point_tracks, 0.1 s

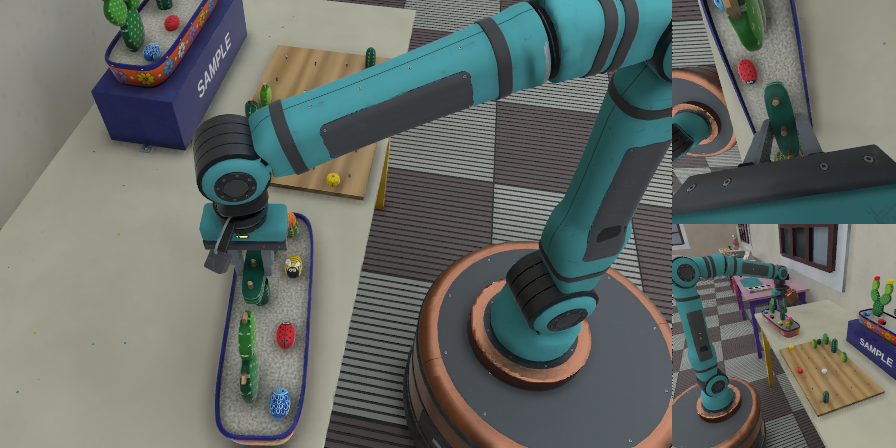R -121 62 827, 0 62 79, -100 -1 1, 31. Camera 1583, 0 -62 -78
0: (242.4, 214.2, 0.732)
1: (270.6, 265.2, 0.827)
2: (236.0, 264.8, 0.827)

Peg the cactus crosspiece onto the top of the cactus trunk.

0: (243.3, 214.5, 0.734)
1: (260.1, 265.8, 0.828)
2: (246.7, 265.6, 0.828)
